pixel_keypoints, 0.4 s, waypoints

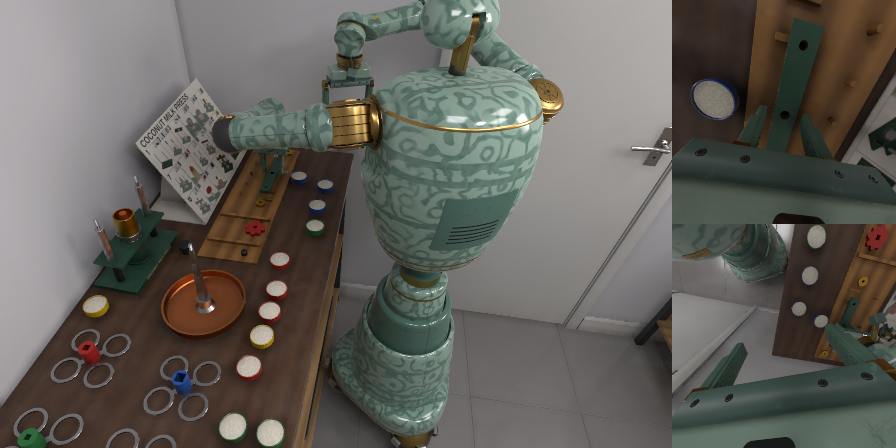R 31 -329 1234, -3 74 67, -96 16 -23, 110. L -215 -184 1469, -5 77 63, -99 -13 7, 46. Base. Camera 892, 4 -74 -67

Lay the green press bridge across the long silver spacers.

R512264500 L435376506427421506446424506 B500500500
